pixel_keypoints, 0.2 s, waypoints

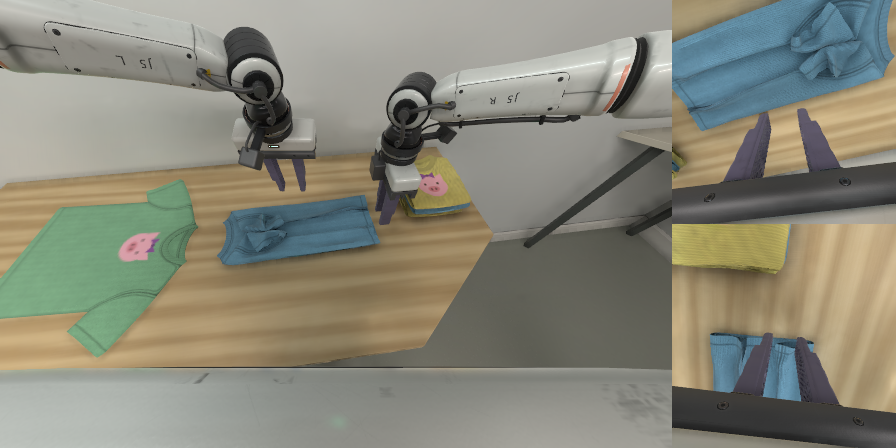R 112 -26 535, 0 59 81, 12 80 -58, 30. L -100 -90 509, 0 37 93, -100 -1 0, 36. Base. Head 0 54. Camera 1263, 0 -59 -81

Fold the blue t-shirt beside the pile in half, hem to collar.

R548424502536470501542494502 L443385499443439499468440500 B500500482 E505499
